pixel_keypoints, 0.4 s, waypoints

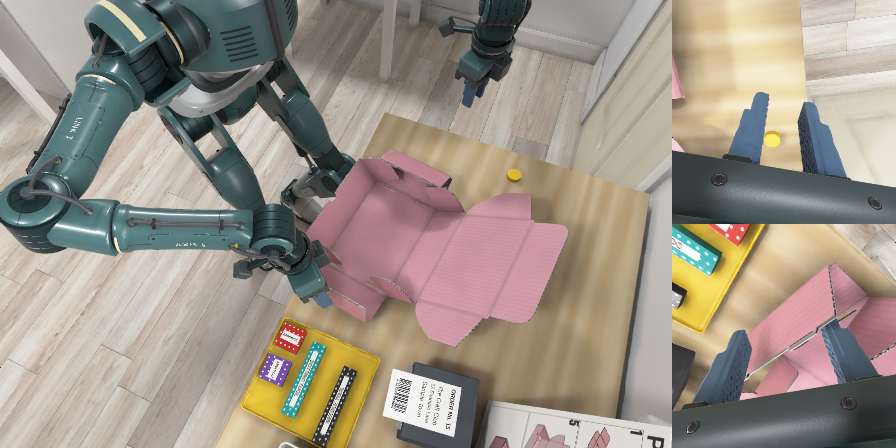R -32 110 808, 27 48 83, -40 -73 55, 58. L 278 -260 921, 4 46 89, 70 -65 30, 26. Base. Camera 865, -4 -47 -88

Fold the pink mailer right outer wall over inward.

R442610485473659506437626482 L651237500 B500500500
